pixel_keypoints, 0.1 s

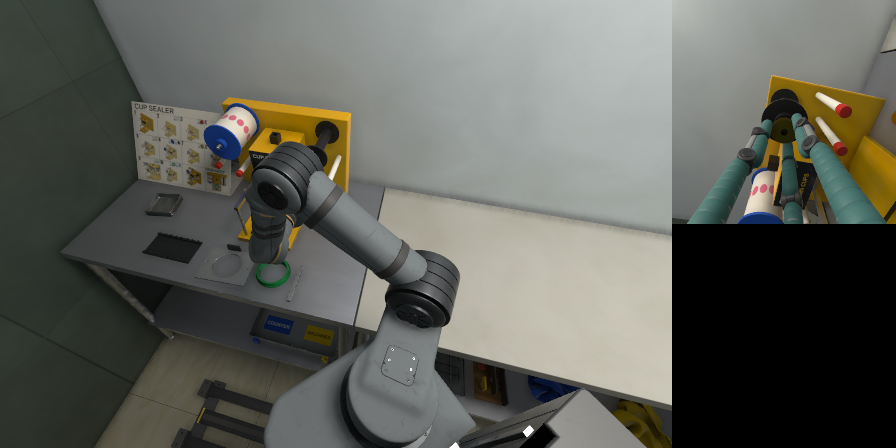R -73 -166 843, 25 -73 64, 78 54 30, 35. Base. Head -31 48. Camera 806, 0 -66 -75

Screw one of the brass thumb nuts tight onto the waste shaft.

R459453501469402495477421506 B500500500
